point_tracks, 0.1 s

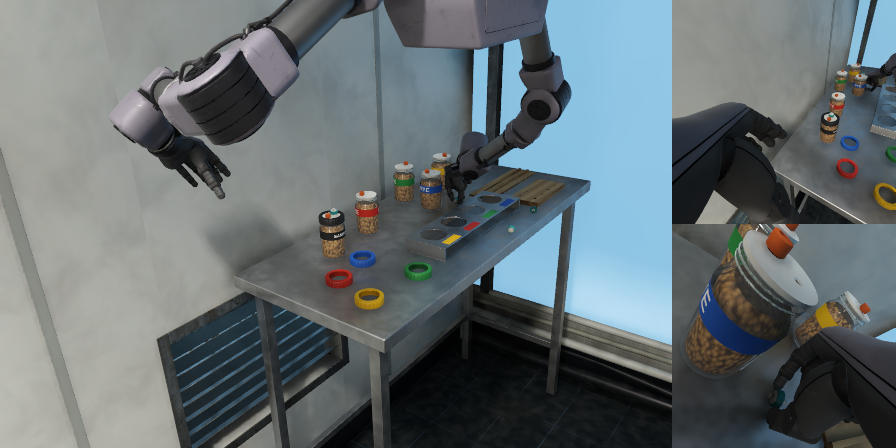R 374 -79 1821, 18 87 45, -31 -38 87, 10, tips 15 29 124, 22 65 126, 5 43 74, -11 40 66, -27 38 59. L -226 -79 1152, 55 74 39, 15 38 -91, 96, tips 15 12 123, 26 -105 124, 5 -106 125, -16 -106 122, -40 -102 103. Base. Camera 687, -7 -92 -39
0: (452.5, 161.7, 1.768)
1: (458.5, 199.2, 1.808)
2: (453.9, 195.8, 1.834)
3: (0.015, 0.029, 0.124)
4: (0.022, 0.065, 0.126)
5: (0.005, 0.043, 0.074)
6: (-0.011, 0.040, 0.066)
7: (-0.027, 0.038, 0.059)
10: (179.3, 133.5, 1.105)
11: (218.6, 192.2, 1.099)
12: (220.4, 173.5, 1.205)
13: (0.015, 0.012, 0.123)
14: (0.026, -0.105, 0.124)
15: (0.005, -0.106, 0.125)
16: (-0.016, -0.106, 0.122)
17: (-0.040, -0.102, 0.103)
base: (0.000, 0.000, 0.000)

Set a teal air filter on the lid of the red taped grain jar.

0: (452.6, 161.6, 1.768)
1: (458.2, 198.9, 1.810)
2: (454.3, 196.0, 1.832)
3: (0.015, 0.032, 0.124)
4: (0.021, 0.060, 0.126)
10: (179.3, 133.5, 1.105)
11: (218.6, 192.2, 1.099)
12: (220.4, 173.4, 1.205)
